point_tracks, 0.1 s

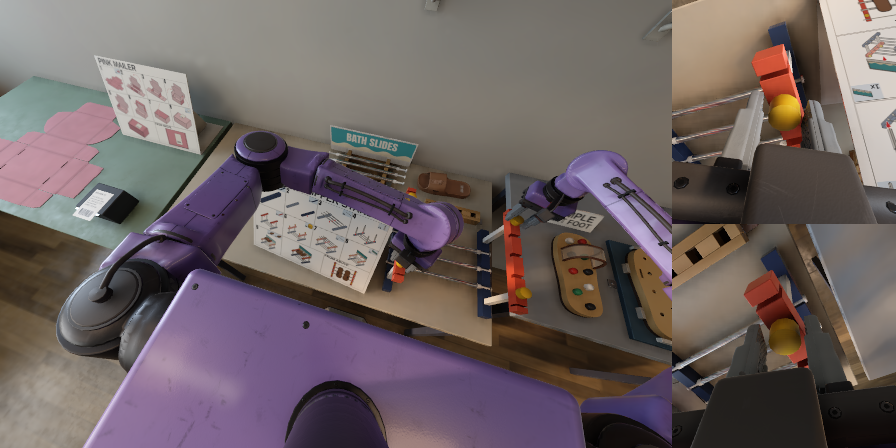R 520 -13 637, 0 45 89, 82 51 -26, 36. L 174 97 581, 0 46 89, -73 -61 31, 36. Base. Head 17 63. Camera 751, 0 -45 -89
0: (554.8, 194.5, 0.530)
1: (507.9, 213.4, 0.644)
2: (528.1, 223.4, 0.630)
10: (416.9, 242.9, 0.475)
11: (393.3, 253.3, 0.590)
12: (411.1, 267.6, 0.573)
base: (0.000, 0.000, 0.000)
head: (0.300, 1.100)

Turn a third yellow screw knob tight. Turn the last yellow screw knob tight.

0: (554.9, 194.4, 0.530)
1: (508.0, 218.2, 0.637)
2: (527.7, 218.2, 0.637)
10: (416.9, 242.8, 0.474)
11: (391.0, 258.7, 0.583)
12: (412.8, 261.7, 0.579)
head: (0.297, 1.099)
